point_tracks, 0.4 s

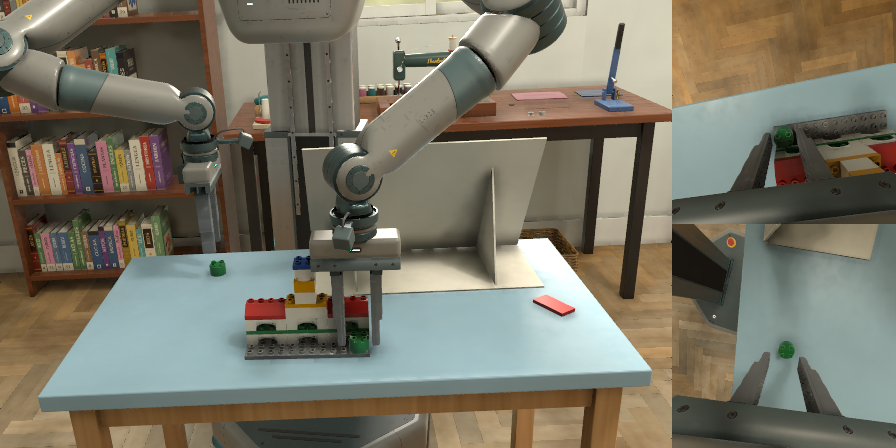R -242 33 1317, 5 93 36, 1 36 -93, 46. L 35 169 1032, 5 93 36, -100 3 6, 40. Base. Camera 557, -5 -93 -36
0: (203.3, 181.1, 1.274)
1: (213.2, 233.6, 1.348)
2: (207.5, 246.6, 1.286)
10: (354.9, 262.4, 0.989)
11: (338.1, 334.6, 1.034)
12: (377.5, 333.8, 1.031)
base: (0.000, 0.000, 0.000)

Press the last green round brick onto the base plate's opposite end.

0: (207.2, 190.4, 1.279)
1: (216.8, 242.3, 1.353)
2: (211.7, 255.5, 1.291)
10: (364.4, 237.7, 0.964)
11: (346.7, 312.7, 1.009)
12: (387.1, 311.9, 1.005)
